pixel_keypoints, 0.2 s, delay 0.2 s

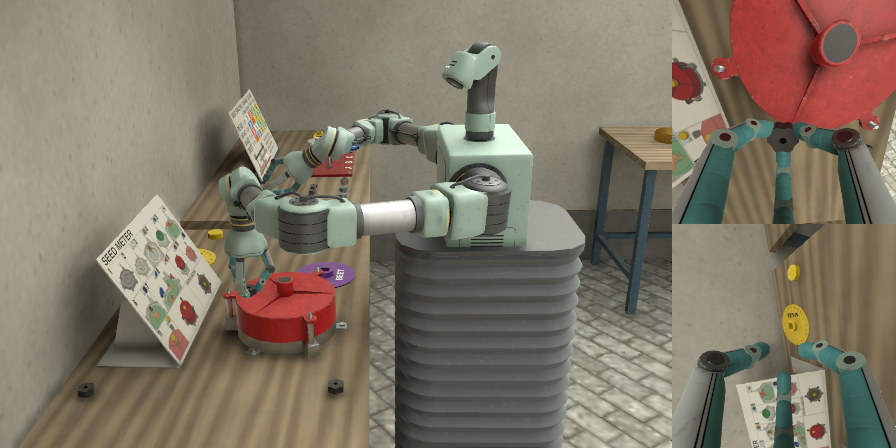R -188 -108 1951, -76 46 46, 34 88 -33, 38, tips 0 -27 147, 23 14 146, -23 13 146. L -195 145 1538, 3 93 37, 95 -14 27, 24, tips 0 19 145, 18 -10 146, -17 -11 146. Base. Camera 844, -3 -93 -37

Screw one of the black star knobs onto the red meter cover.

R464411500431431499437453501t500500499i500500500m500500500 L393505539401573541393579535t500472482i464521470m536521470 B500500500
